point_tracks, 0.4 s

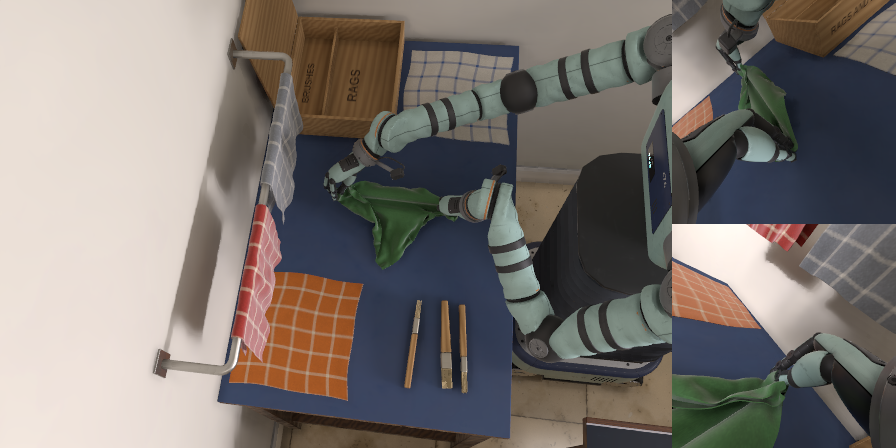R -1 -68 1435, -19 59 79, -92 17 -35, 0, tips 14 35 106, 19 43 106, 3 36 104. L 272 -29 1398, 32 20 92, 94 8 -34, 0, tips 11 -37 105, 18 -44 106, 8 -45 108. Base. Camera 1364, -9 -38 -92
0: (345.0, 158.7, 1.340)
1: (338.7, 192.8, 1.438)
2: (330.7, 194.2, 1.431)
3: (0.014, 0.035, 0.106)
4: (0.019, 0.043, 0.106)
5: (0.003, 0.036, 0.104)
10: (448.0, 197.4, 1.287)
11: (460.8, 210.6, 1.395)
12: (451.8, 209.9, 1.402)
13: (0.011, -0.037, 0.105)
14: (0.018, -0.044, 0.106)
15: (0.008, -0.045, 0.108)
base: (0.000, 0.000, 0.000)

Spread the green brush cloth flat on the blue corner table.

0: (344.2, 158.3, 1.340)
1: (337.7, 192.3, 1.438)
2: (329.5, 193.7, 1.431)
3: (0.015, 0.060, 0.095)
4: (0.016, 0.028, 0.099)
5: (0.004, 0.031, 0.101)
10: (453.1, 197.4, 1.288)
11: (465.9, 210.7, 1.395)
12: (456.9, 210.0, 1.402)
13: (0.015, -0.062, 0.094)
14: (0.016, -0.026, 0.098)
15: (0.004, -0.033, 0.101)
